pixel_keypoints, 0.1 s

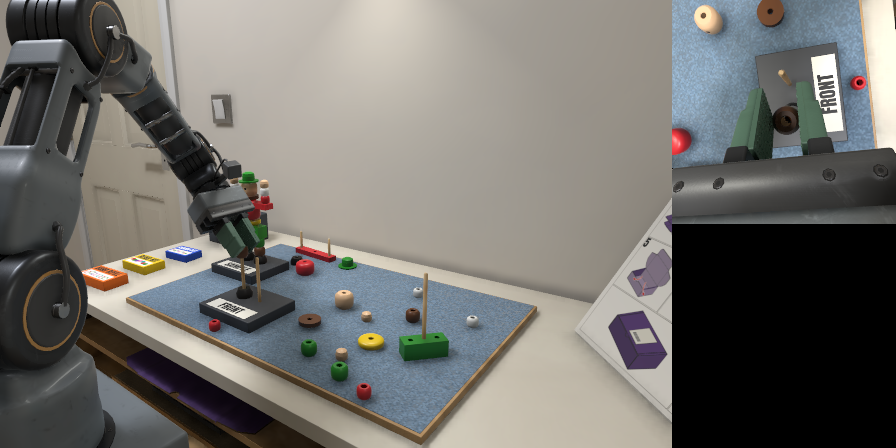R -162 36 833, 54 81 -21, -62 22 -76, 23. Base. Camera 382, -2 -96 -26

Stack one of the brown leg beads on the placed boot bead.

R375463506416542503399550508 B500500500
